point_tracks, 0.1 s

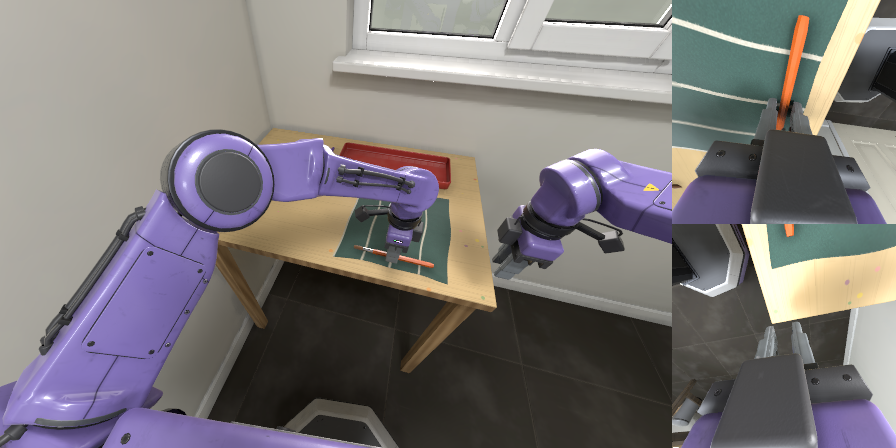R 334 84 499, 0 66 75, 29 -72 63, 24. L 142 72 622, 0 66 75, -29 72 -63, 22. Base. Camera 534, 0 -66 -75
0: (539.3, 225.7, 0.409)
1: (503.8, 274.3, 0.485)
2: (500.9, 256.2, 0.513)
10: (401.4, 219.6, 0.532)
11: (390.7, 258.8, 0.609)
12: (393.2, 245.4, 0.635)
base: (0.000, 0.000, 0.000)

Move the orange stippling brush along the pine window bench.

0: (539.5, 225.7, 0.409)
1: (503.9, 274.3, 0.485)
2: (501.0, 256.2, 0.512)
10: (401.1, 219.6, 0.532)
11: (390.3, 259.6, 0.607)
12: (393.1, 244.6, 0.637)
